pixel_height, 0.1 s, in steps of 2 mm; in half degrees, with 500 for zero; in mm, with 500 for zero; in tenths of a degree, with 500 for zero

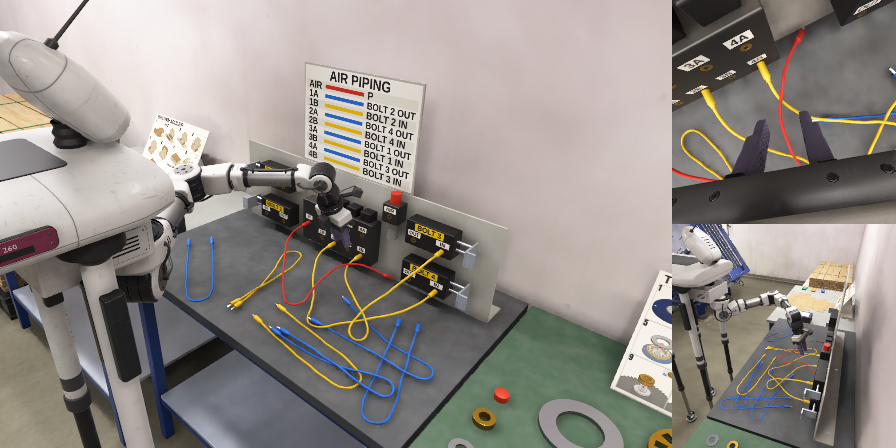R 43 688 1237, 27 94 20, 60 0 -80, 35. Base. Camera 1705, 2 46 89, 100 -4 0

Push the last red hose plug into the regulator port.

R341244499500500500500 B500500500
